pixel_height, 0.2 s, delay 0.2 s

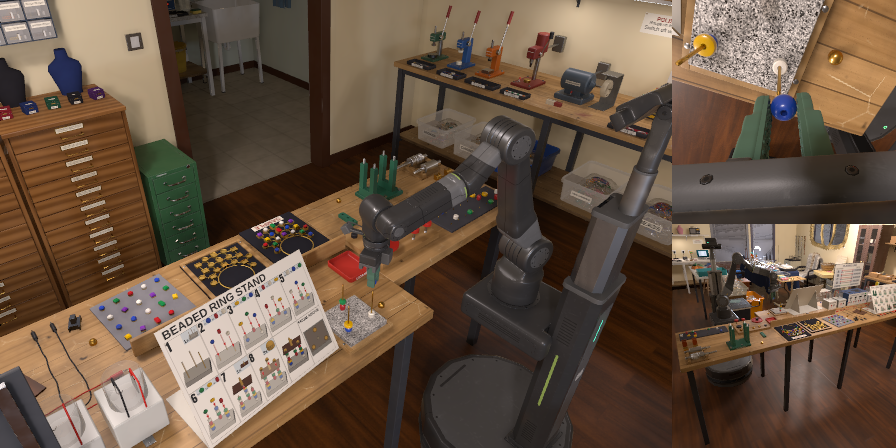R 112 904 1058, 0 100 0, 42 -1 91, 20. Base. Camera 1065, 1 56 83, 100 -1 0

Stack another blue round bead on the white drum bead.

R371280159499500500496 B500500500
